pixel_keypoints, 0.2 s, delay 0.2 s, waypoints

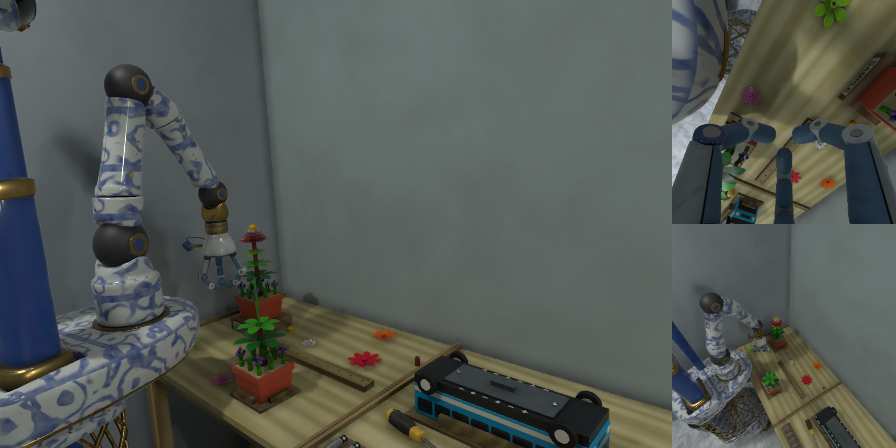R -302 169 1290, 7 98 17, 65 -17 74, 21, tips 0 -19 133, 16 10 133, -16 10 133. Base. Camera 599, -6 -98 -18

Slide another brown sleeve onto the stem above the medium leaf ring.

R360550542361614545370609540t500500500i500500500m500500500 B500500500
